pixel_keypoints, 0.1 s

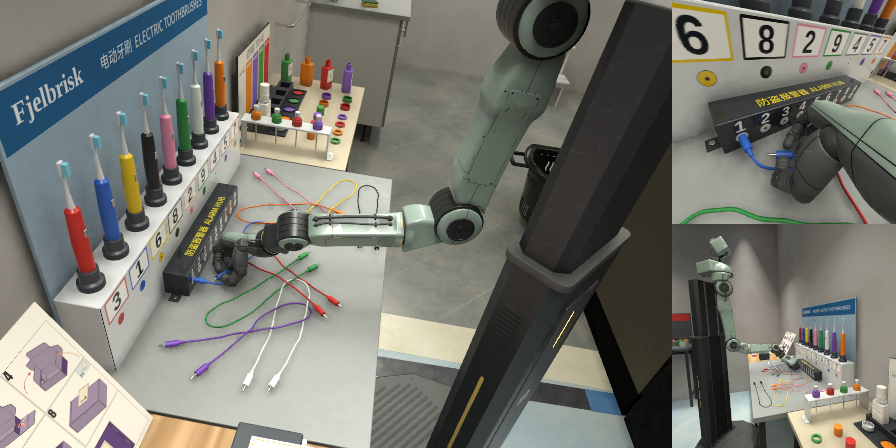R -278 129 1183, -48 81 32, -52 -56 64, 6, tips 23 38 128, 24 74 130, 8 53 87, -14 49 76. Base. Camera 844, 11 -79 -60

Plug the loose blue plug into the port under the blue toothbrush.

R405518500388585498382572502t499498500i500502500m500500502r500499504 B500500500
